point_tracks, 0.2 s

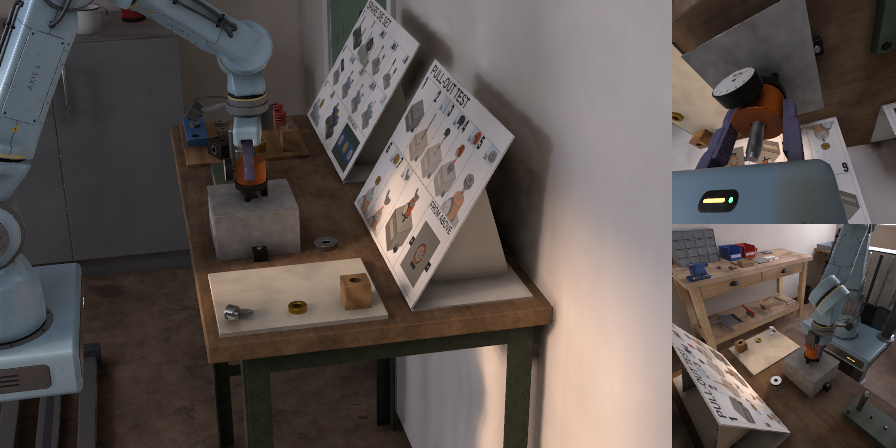R -145 -106 1899, 2 91 41, -4 -41 91, 49. Camera 801, -2 -91 -40
0: (245.7, 92.3, 1.850)
1: (248.9, 167.6, 1.868)
2: (250.3, 153.0, 1.931)

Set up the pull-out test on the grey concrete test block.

0: (245.6, 92.3, 1.850)
1: (248.7, 169.6, 1.859)
2: (250.4, 151.2, 1.939)
